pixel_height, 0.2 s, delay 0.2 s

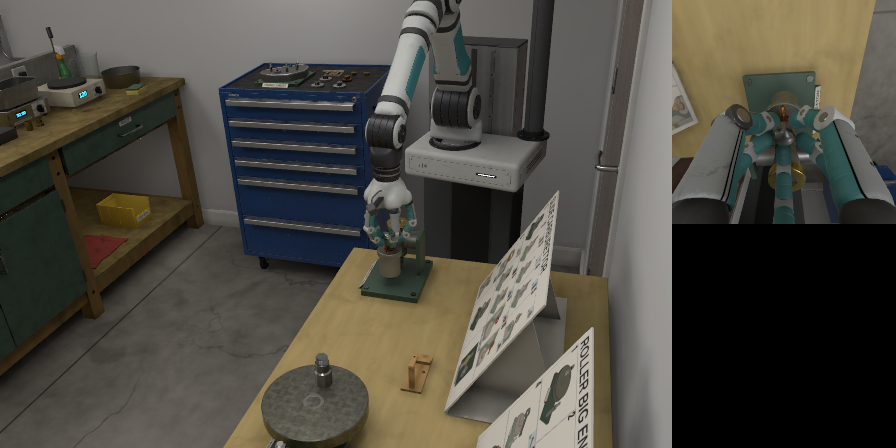R 73 691 1245, 0 100 0, -22 0 97, 27, tips 0 -22 146, 21 -7 146, 13 18 146, -13 17 146, -21 -7 145. Base. Camera 831, -3 46 89, 100 7 0

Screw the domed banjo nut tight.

R388236140500437500503t500499500i500500500m501501501r499502501l498500501 B500500500
